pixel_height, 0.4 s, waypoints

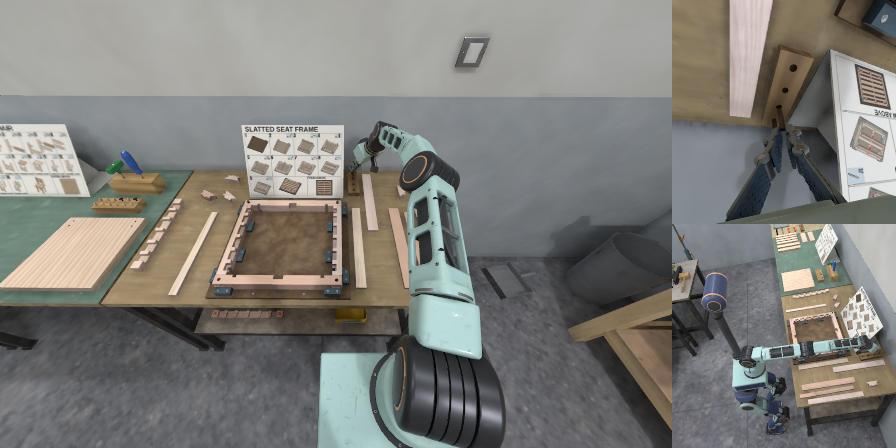R 82 595 865, -29 82 50, -86 1 -51, 9. Base. Head 0 49. Camera 688, 0 75 66, 100 0 0

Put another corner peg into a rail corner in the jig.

R356166136500512501491 B500500500 E500499
